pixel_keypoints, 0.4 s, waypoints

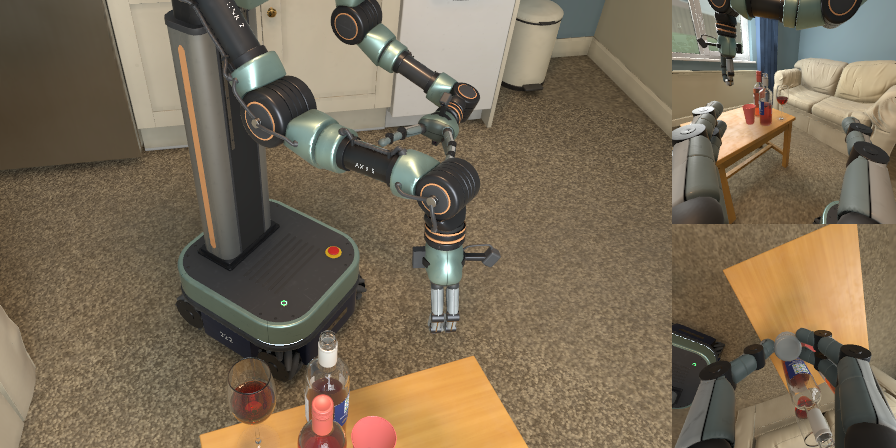R 166 147 981, 4 84 54, 0 54 -84, 23, tips 0 -18 145, 12 21 146, -12 23 146. L 167 -148 1271, -52 57 -63, -85 -37 37, 126, tips 0 75 145, 12 -74 147, -12 -74 147. Camera 1543, 2 -73 -68

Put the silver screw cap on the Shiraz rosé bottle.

R568518431556613422563629434t500511496i500491497m500491498 L602352500
